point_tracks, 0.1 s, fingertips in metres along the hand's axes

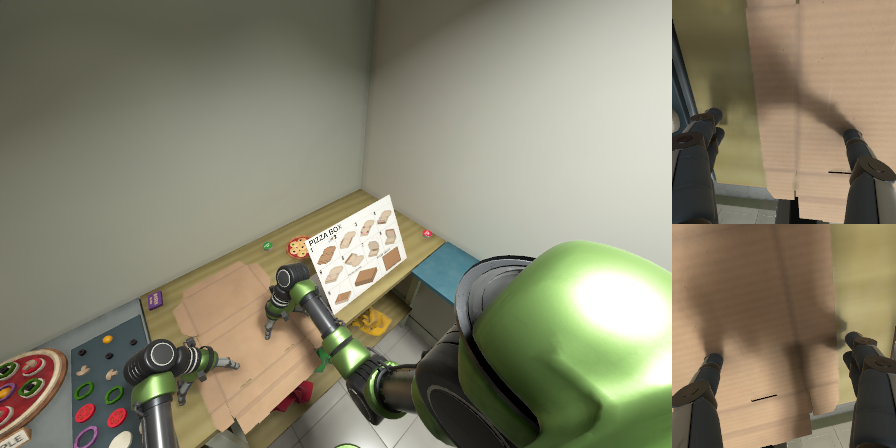R -166 341 848, 8 70 71, 82 -44 35, 126, tips 0 -77 144, 12 74 147, -12 74 147. L -369 457 715, -8 78 62, 82 -30 49, 126, tips 0 76 145, 12 -74 147, -12 -74 147. Base. Head -33 41. Camera 1699, 0 -75 -66
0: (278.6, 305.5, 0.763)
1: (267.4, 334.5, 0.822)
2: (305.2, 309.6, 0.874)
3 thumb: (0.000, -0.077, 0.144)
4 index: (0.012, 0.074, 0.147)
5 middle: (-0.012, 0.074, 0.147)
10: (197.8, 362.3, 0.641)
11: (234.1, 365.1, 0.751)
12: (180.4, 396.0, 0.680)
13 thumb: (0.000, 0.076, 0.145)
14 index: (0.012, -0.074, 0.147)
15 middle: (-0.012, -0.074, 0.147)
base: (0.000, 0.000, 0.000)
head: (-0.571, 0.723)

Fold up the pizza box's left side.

0: (277.9, 305.8, 0.770)
1: (269.4, 335.0, 0.828)
2: (303.1, 308.5, 0.883)
3 thumb: (0.000, -0.070, 0.148)
10: (201.3, 367.3, 0.638)
11: (234.6, 369.9, 0.748)
12: (184.6, 402.7, 0.672)
13 thumb: (0.000, 0.066, 0.149)
